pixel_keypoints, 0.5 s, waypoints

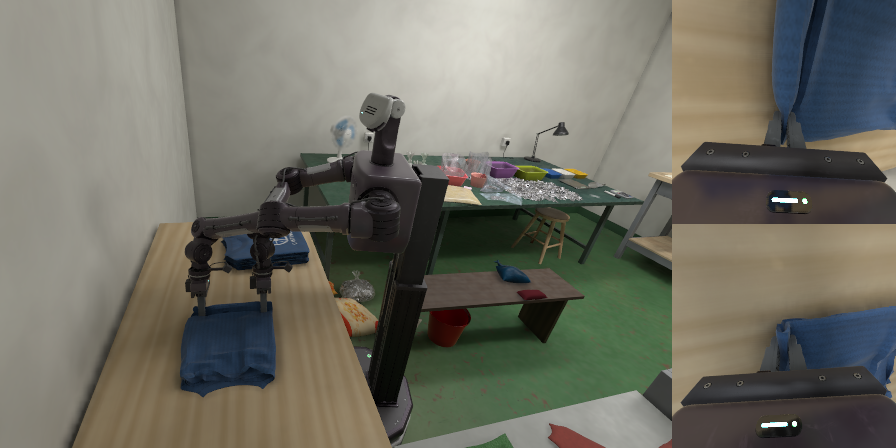R -253 292 1190, -3 98 21, 24 21 -95, 11. L -450 294 1145, -3 98 21, 25 21 -95, 7. Base. Camera 852, 9 -88 -46

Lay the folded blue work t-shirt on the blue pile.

R427567489427614487427618495 L363571489366623495366620487 B500500500
